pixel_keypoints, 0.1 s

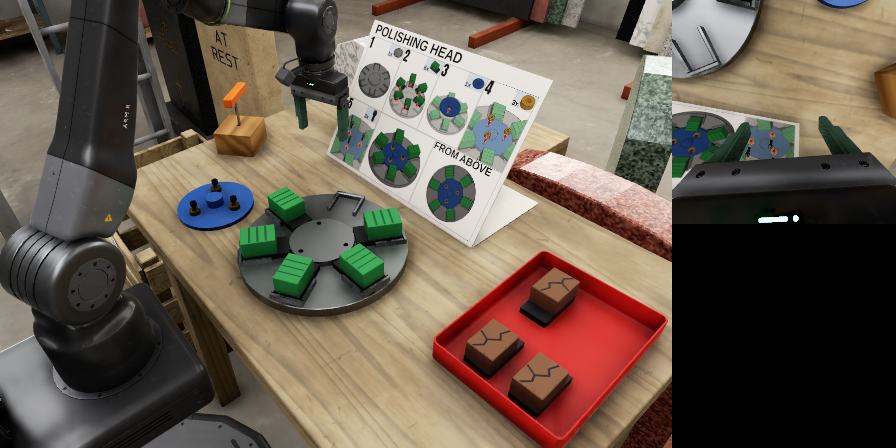R -27 -198 1081, 6 78 63, -81 -33 49, 93. Base. Camera 631, -6 -77 -64

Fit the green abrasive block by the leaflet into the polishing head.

R464263533492352533450335529
